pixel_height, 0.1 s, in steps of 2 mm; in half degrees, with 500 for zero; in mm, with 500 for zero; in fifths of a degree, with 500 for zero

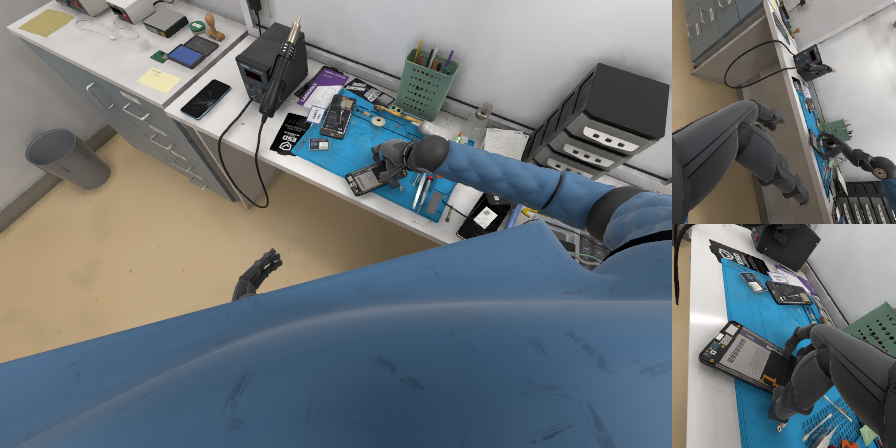R 135 611 424, 0 100 0, -31 0 95, 29, tips 17 14 108, 27 76 109, 6 44 74, -13 40 66. L -124 583 136, 87 -8 48, 42 -37 -83, 96, tips 17 13 122, 29 -106 124, 6 -107 125, -18 -107 121. Head -15 66. Camera 1370, 0 91 40, 100 0 0

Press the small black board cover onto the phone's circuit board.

R385172378500500500485t501505500i500496499m500500497r500500497 L279274394 E500500
